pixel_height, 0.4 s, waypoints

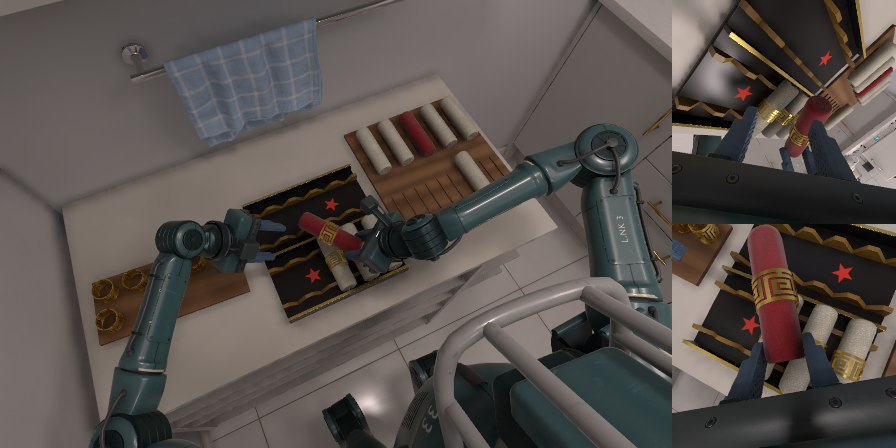R 44 768 329, -50 82 27, 49 0 87, 38. L -126 747 329, 60 74 31, 36 -59 72, 55. Base. Camera 893, 0 90 44, 100 0 0

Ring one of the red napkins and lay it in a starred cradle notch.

R335270107500547500490 L206269128505493551500 B500500500
